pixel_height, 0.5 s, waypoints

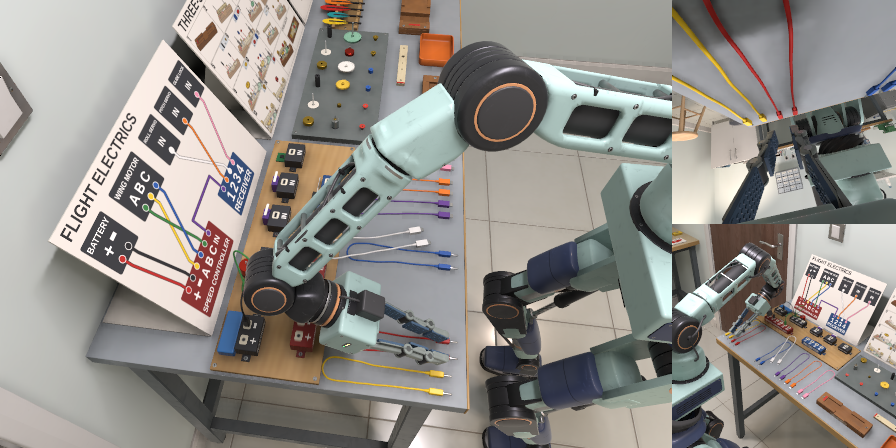R 144 712 269, 84 53 -11, 13 0 99, 24. Base. Camera 764, -1 82 57, 100 1 0

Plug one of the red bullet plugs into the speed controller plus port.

R434348032500501500493 B500500500
